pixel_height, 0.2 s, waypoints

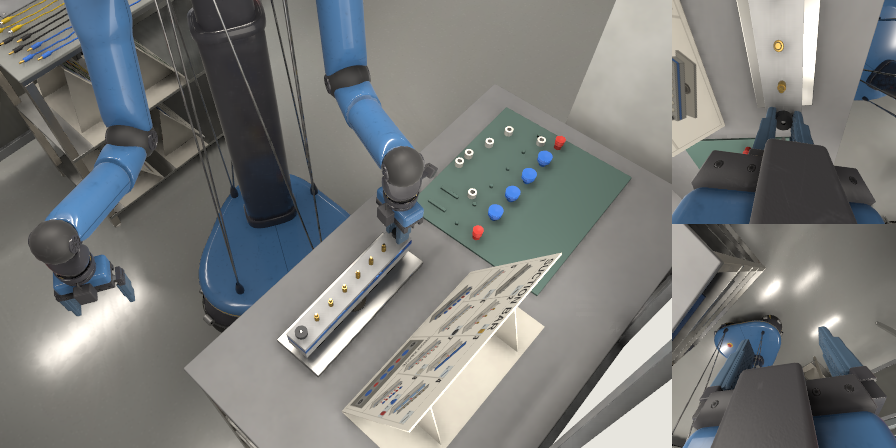R -500 1063 516, 0 100 0, -96 0 -27, 94. L 88 1099 682, 0 100 0, -56 0 83, 24. Base. Camera 1207, -3 84 54, 100 4 0

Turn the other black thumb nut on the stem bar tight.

R103299144 L397230108500597500496 B500500500
